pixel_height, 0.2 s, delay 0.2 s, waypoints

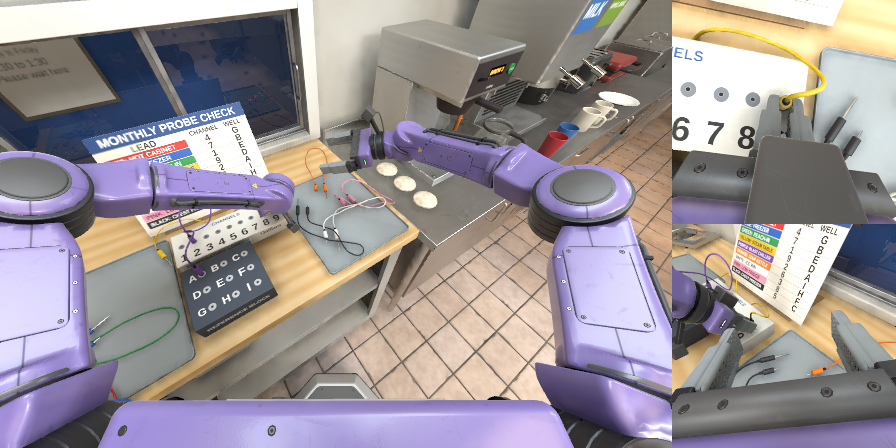R -21 374 544, -93 31 19, 14 -19 97, 94. L -205 532 492, -32 79 52, 85 0 53, 12. Base. Head 0 52. Camera 597, 0 78 62, 100 0 0

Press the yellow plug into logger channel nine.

R328153222500500500500 L270207063498500499510 B500500500 E500499
